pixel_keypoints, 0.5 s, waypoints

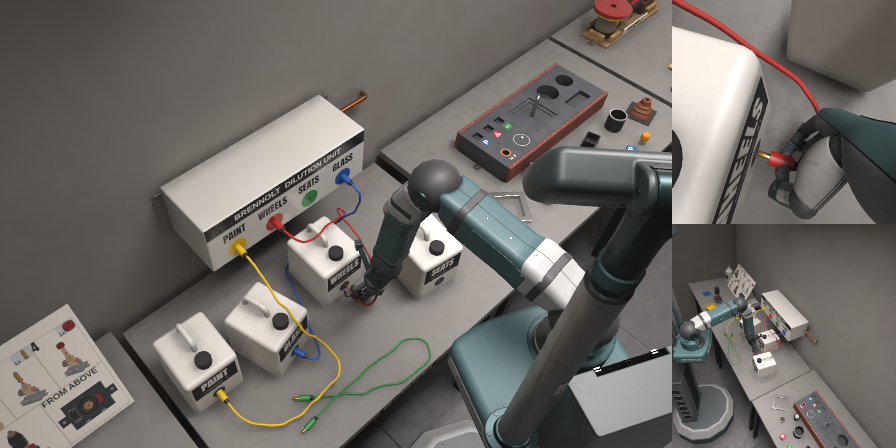R 37 192 1655, -72 45 52, 64 15 75, 2, tips 16 34 106, 19 59 107, 7 45 63. Base. Camera 1469, 0 -61 -79

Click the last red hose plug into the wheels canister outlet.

R546578501510605502514606499t504522486i504479486m500500500 B500500500
